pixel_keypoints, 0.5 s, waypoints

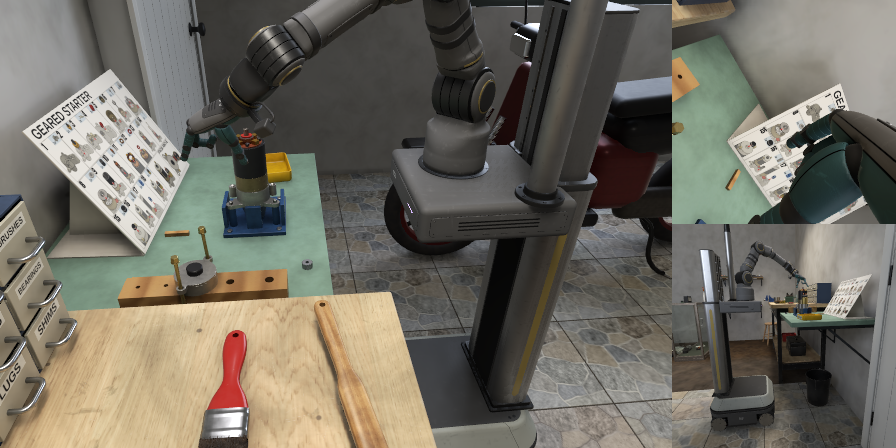R -202 -109 784, -7 62 78, -100 -5 -6, 59, tips 13 -10 103, 12 88 104, 6 36 63. Base. Camera 1379, 0 -85 -53

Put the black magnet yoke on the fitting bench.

R403234726425333653393325686t500500500i500499500m500500500 B500500500
